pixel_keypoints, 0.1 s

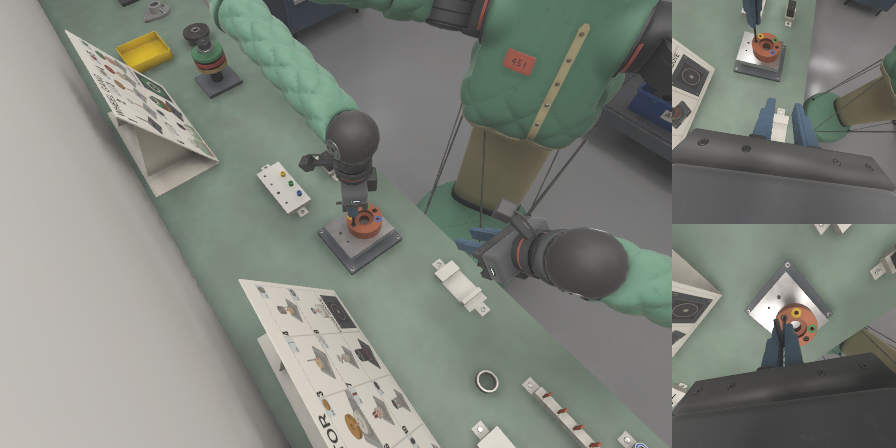R 35 -32 809, 4 53 85, -6 -85 53, 4. L 233 26 670, -36 -11 93, 81 -53 26, 25. Base. Camera 809, -7 -52 -85

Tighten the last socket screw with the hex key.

R516423500515482502516471498 L688539500641511500623531500 B500500500
